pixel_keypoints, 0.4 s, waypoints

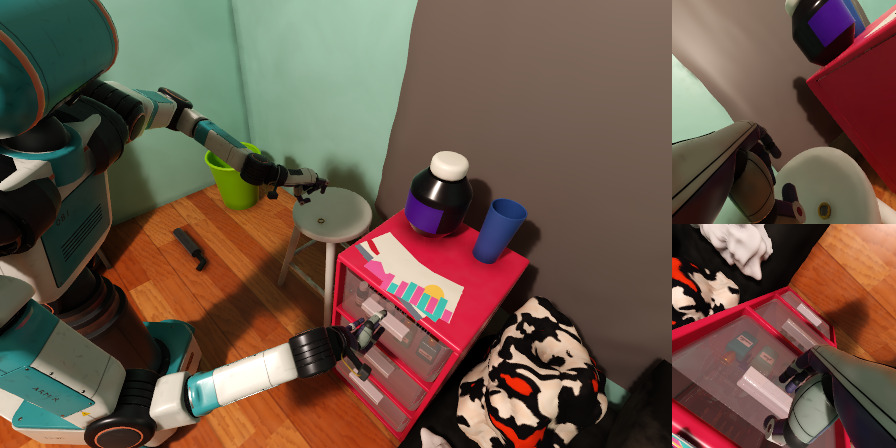R 101 226 739, 71 -45 54, -5 74 67, 43, tips 15 17 122, 21 79 123, 4 72 123, -12 75 120, -28 79 107. L -63 -84 1042, 35 59 73, -87 49 2, 19, tips 17 -22 105, 17 -74 105, 6 -37 87, -8 -31 78, -18 -32 70. Camera 904, 5 -74 -67

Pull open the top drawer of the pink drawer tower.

R511691513548631519545648506t500506500i500492500m500490500r500490500l500494501 L464421500474465501486454500t500500500i500500500m500500500r500500500l501500500
